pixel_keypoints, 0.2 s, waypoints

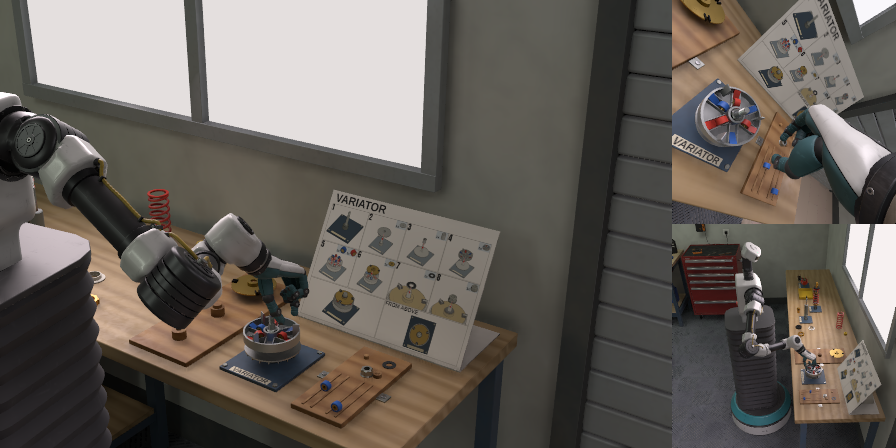R -96 176 1798, 23 95 23, 59 -32 74, 13, tips 15 27 124, 15 67 126, 6 43 74, -10 41 66, -22 39 60. Base. Camera 1028, 0 -92 -40

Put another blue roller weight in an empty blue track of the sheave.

R444577490459669481472657484t500500500i500500500m500500501r500500500l500500500 B500500500
